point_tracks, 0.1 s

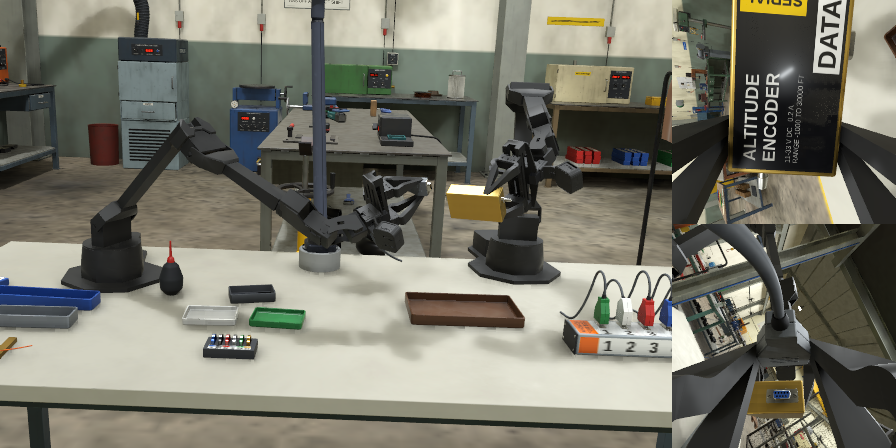R 161 -68 1337, 87 -42 24, -21 -78 -58, 32. L 288 -37 1268, -64 59 -49, 25 77 59, 59. Camera 508, 4 -97 -24
0: (364.6, 214.0, 1.308)
1: (420.0, 198.8, 1.352)
2: (416.2, 177.0, 1.322)
10: (524.6, 166.9, 1.327)
11: (494.4, 219.7, 1.292)
12: (489.2, 185.8, 1.245)

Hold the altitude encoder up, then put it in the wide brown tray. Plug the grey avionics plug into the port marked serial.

0: (367.8, 215.0, 1.305)
1: (423.0, 197.6, 1.346)
2: (419.9, 180.1, 1.321)
10: (523.6, 166.5, 1.334)
11: (493.0, 216.4, 1.293)
12: (489.2, 183.7, 1.250)
